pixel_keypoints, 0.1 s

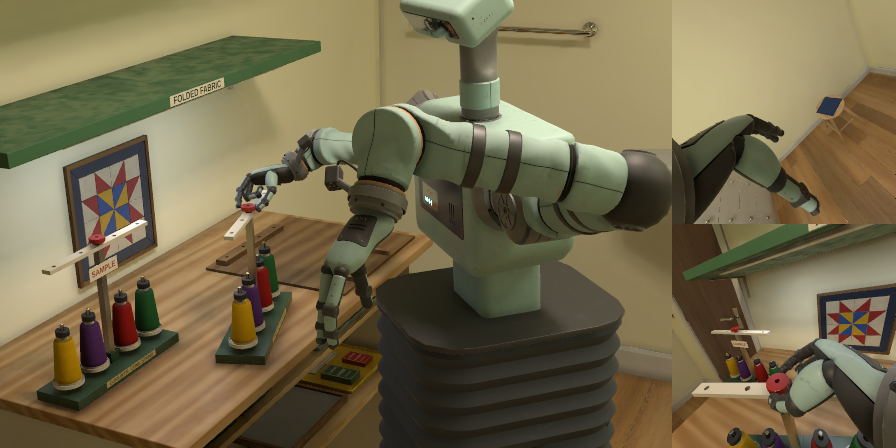R -173 -39 2058, -31 80 -52, -92 -11 37, 16, tips 8 21 103, 14 62 106, 6 38 52. L 12 102 1108, 3 94 34, 46 -32 83, 81, tips 13 10 103, 18 -89 104, 3 -90 105. Base. Camera 948, -3 -94 -34

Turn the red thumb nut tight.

R433402500420471501406468500t505501502i499491500m500499510 L507483500 B500500500
